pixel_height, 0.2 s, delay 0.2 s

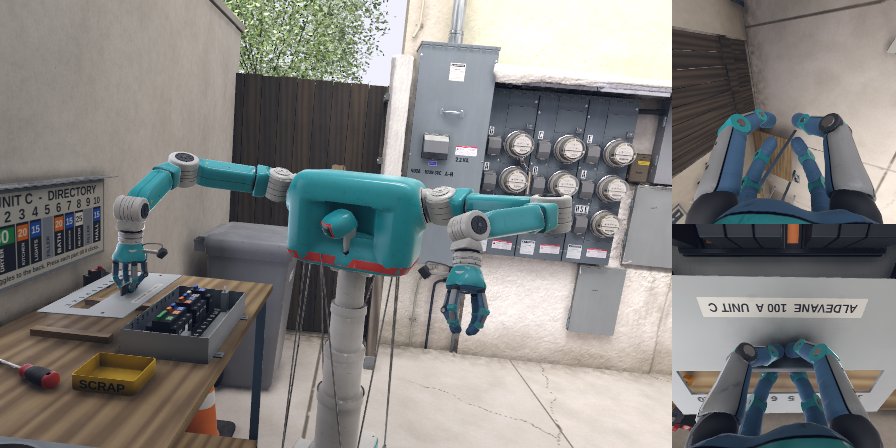R -523 415 1131, -2 100 0, -74 -2 -67, 4, tips 0 -10 121, 11 0 122, 0 8 122, -8 0 122. L 292 336 844, -5 90 -43, -65 30 70, 27, tips 0 21 123, 21 0 123, 0 -20 123, -21 0 123. Base. Camera 521, 1 17 99, 100 -9 0

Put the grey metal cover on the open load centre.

R161283126500500500496t500528476i461500460m500461458r538500459 L463327185500500500501t500501499i500500500m500500500r500500500 B500500500
